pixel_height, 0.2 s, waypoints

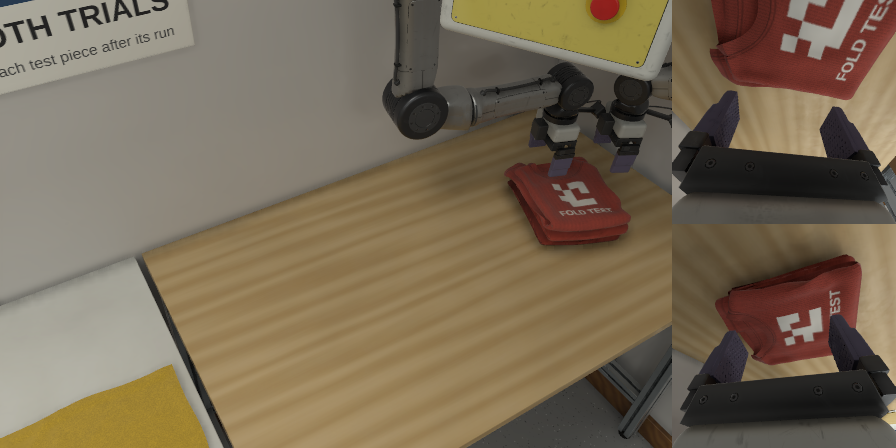R 605 835 1087, 0 100 0, 5 0 -100, 94. L 463 838 1077, 1 100 0, 18 0 -98, 94. Base. Camera 998, 0 70 72, 100 0 0

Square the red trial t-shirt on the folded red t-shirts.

R629150202500529500500 L542146190500499501500 B499500500
